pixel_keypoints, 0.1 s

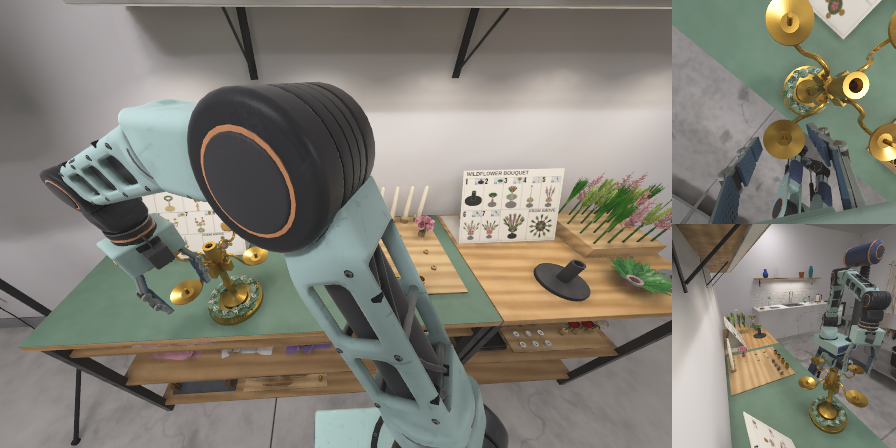R -339 147 502, 0 73 68, 53 -58 62, 78. Base. Camera 677, 0 -77 -64

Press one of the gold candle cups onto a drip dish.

R317532476
